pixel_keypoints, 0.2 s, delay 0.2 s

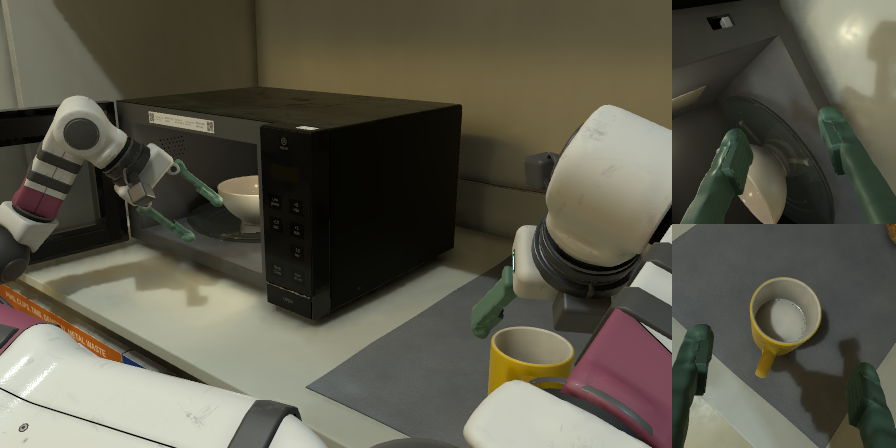R 185 86 525, 11 54 83, 98 6 -16, 100. L -211 -14 933, 63 55 55, -61 79 -10, 52. Camera 400, 0 -95 -31

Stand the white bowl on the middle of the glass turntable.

done
